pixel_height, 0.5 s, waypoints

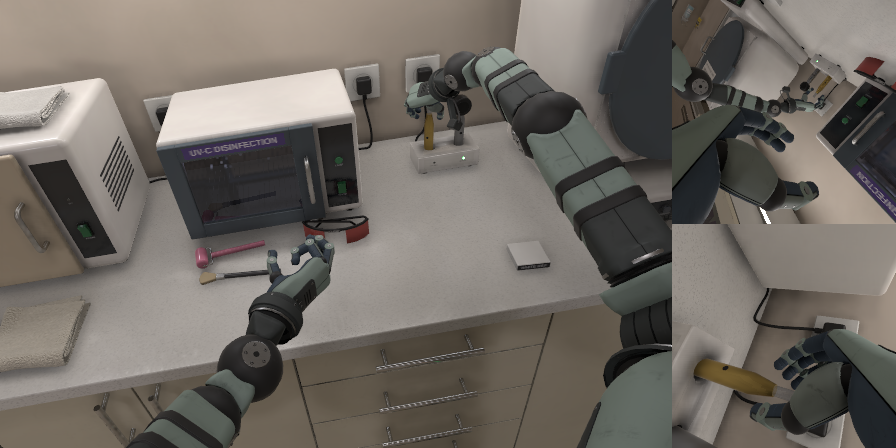R 155 504 978, 28 79 55, -90 2 44, 39, tips 13 13 105, 18 64 106, 3 64 105, -10 61 102. L -107 446 493, -34 -1 94, -94 -2 -34, 44, tips 12 -11 104, 20 -67 105, 5 -67 105, -9 -34 55. Camera 642, -7 63 77, 99 10 0

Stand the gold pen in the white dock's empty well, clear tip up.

R437091216492501498503t500498500i500502500m500502500r500506500 L292250196500500500501t499501500i500500500m500500500r500500499
